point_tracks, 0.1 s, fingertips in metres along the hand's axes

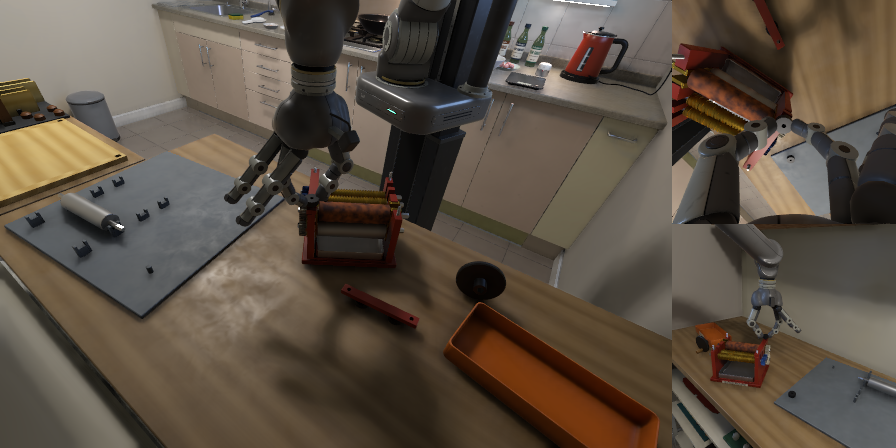R -42 -52 547, -6 76 65, -86 29 -42, 17, tips 0 -22 175, 30 126 156, 0 19 177, -30 126 156. Base. Camera 480, 7 -76 -65
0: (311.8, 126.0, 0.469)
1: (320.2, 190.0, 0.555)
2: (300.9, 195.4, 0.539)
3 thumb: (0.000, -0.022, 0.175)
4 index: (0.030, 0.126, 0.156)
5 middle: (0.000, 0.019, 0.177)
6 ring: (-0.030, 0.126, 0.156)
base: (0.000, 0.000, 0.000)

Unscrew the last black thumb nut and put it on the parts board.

0: (312.0, 124.7, 0.468)
1: (315.1, 188.9, 0.553)
2: (306.3, 194.5, 0.539)
3 thumb: (0.000, 0.005, 0.162)
5 middle: (0.000, -0.022, 0.154)
6 ring: (-0.030, 0.127, 0.155)
